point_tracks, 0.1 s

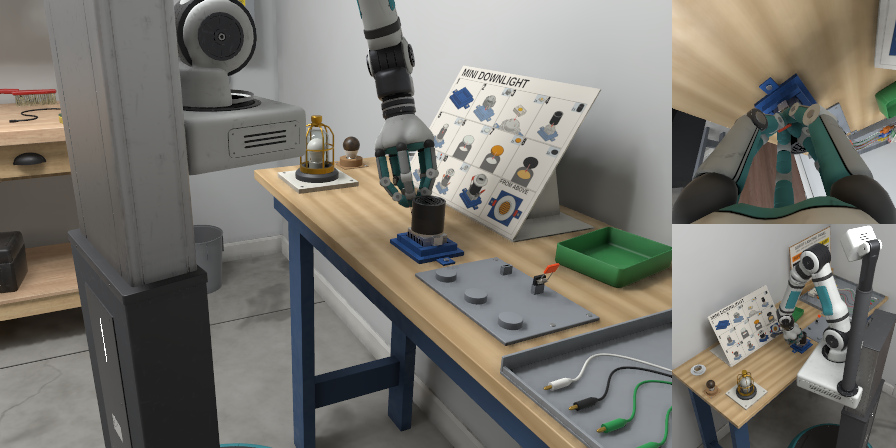R 138 -44 1042, 16 99 0, 36 -6 -93, 1, tips 0 -5 144, 10 -5 145, 5 9 145, -6 9 145, -10 -5 145. Base. Camera 405, 0 -93 -36
0: (401.6, 132.0, 1.042)
1: (409.6, 198.9, 1.052)
2: (415.3, 197.8, 1.032)
3: (0.000, -0.005, 0.144)
4: (0.010, -0.005, 0.145)
5: (0.005, 0.009, 0.145)
6: (-0.006, 0.009, 0.145)
7: (-0.010, -0.005, 0.145)
base: (0.000, 0.000, 0.000)

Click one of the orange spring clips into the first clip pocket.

0: (401.8, 136.5, 1.042)
1: (406.6, 203.9, 1.063)
2: (418.5, 201.8, 1.023)
3: (-0.002, 0.014, 0.129)
4: (-0.019, 0.009, 0.118)
5: (-0.010, -0.020, 0.118)
6: (0.011, -0.019, 0.118)
7: (0.020, 0.007, 0.119)
